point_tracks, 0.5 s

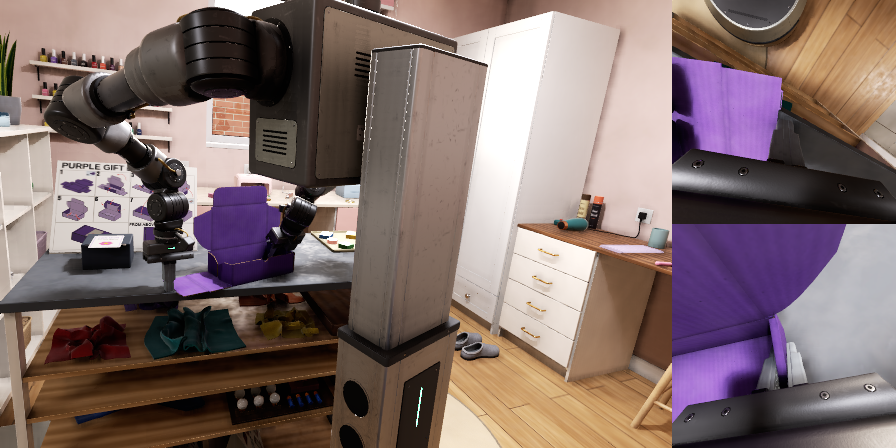R -201 101 1288, -48 66 58, 70 -11 70, 9. L -430 159 1023, -8 98 20, -77 7 -64, 0. Base. Camera 1238, 9 -97 -23
0: (288.3, 230.0, 1.219)
1: (269.4, 254.9, 1.278)
2: (276.8, 253.5, 1.299)
10: (167.5, 239.7, 0.999)
11: (163.8, 285.5, 1.017)
12: (171.9, 284.1, 1.029)
base: (0.000, 0.000, 0.000)

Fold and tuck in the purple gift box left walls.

0: (288.2, 231.4, 1.222)
1: (269.5, 256.1, 1.281)
2: (276.5, 254.6, 1.301)
10: (173.3, 240.9, 0.984)
11: (166.5, 283.5, 1.019)
12: (174.6, 282.2, 1.032)
